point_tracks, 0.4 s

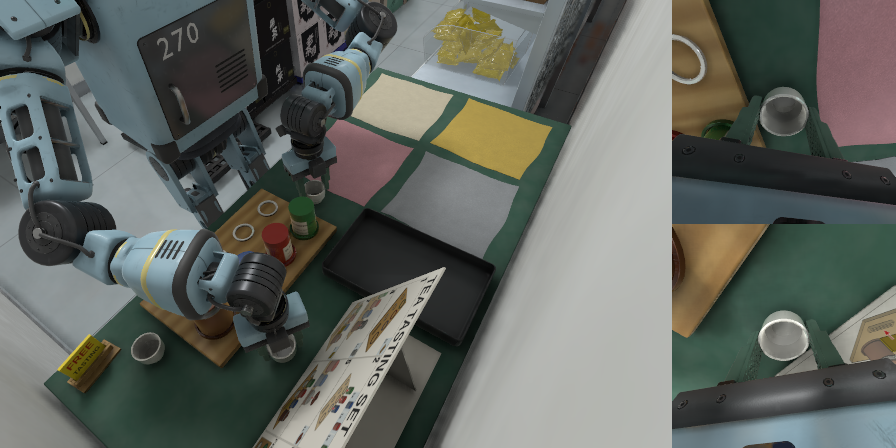R -98 223 718, 7 65 75, 92 -33 21, 52. L -52 -84 943, 5 63 78, 86 -43 29, 51. Base. Camera 729, -4 -62 -78
0: (268.3, 313.6, 0.628)
1: (262.2, 353.4, 0.710)
2: (299.7, 337.6, 0.725)
10: (307.7, 149.3, 0.850)
11: (325.9, 182.1, 0.953)
12: (299.9, 194.1, 0.933)
base: (0.000, 0.000, 0.000)

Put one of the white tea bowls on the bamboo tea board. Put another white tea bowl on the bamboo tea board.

0: (268.2, 313.7, 0.628)
1: (263.1, 352.9, 0.711)
2: (298.7, 338.0, 0.725)
10: (297.5, 136.7, 0.816)
11: (316.8, 172.4, 0.919)
12: (291.1, 183.9, 0.900)
